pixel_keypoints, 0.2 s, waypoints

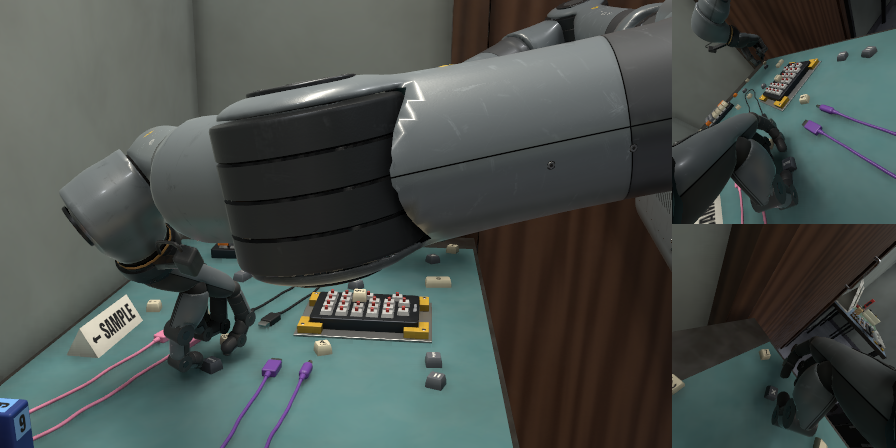R 159 31 1102, 0 97 25, 97 -6 24, 9, tips 17 28 107, 26 64 109, 6 44 75, -13 40 66. L -139 148 755, 0 97 25, -50 22 -84, 15, tips 17 -24 108, 26 -68 109, 6 -44 75, -13 -40 67. Camera 348, 0 -97 -26

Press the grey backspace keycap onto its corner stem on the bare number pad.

R600417500588528499607526500t500499500i500500500m500500499r500500499 L369548501364712504383696499t500499500i500500500m500500499r500500499
